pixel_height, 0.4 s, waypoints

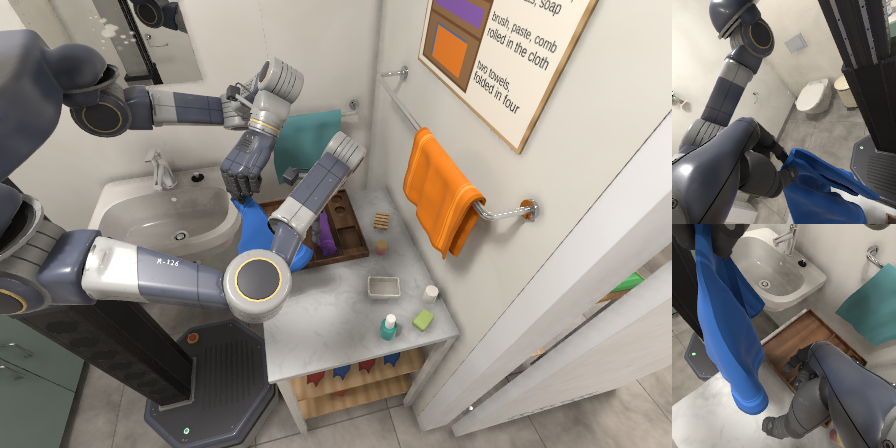R -77 583 510, -6 92 -39, -57 29 77, 47, tips 15 5 125, 15 89 126, 6 44 74, -10 40 66, -21 39 59. L -192 447 483, -8 99 -12, 51 15 85, 0, tips 19 -37 124, 16 -55 125, 7 -45 63, -10 -43 56, -22 -42 51. Base. Camera 850, -1 74 67, 100 1 0

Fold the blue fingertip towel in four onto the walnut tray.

R305235260504512505501t500500500i500500500m500500500r500500500l500500500 L244196402500500500500t497490497i502510496m500500502r500500501l500500500 B500500500
